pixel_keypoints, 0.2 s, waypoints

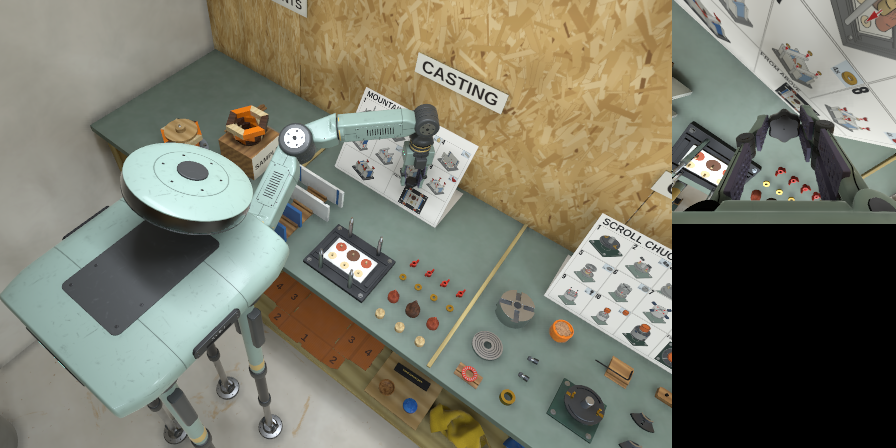R 237 -139 1569, -4 59 81, 99 -5 9, 39. Base. Camera 1318, 5 -59 -81

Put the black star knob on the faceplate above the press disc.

R580393500567433500582432500 B498518500
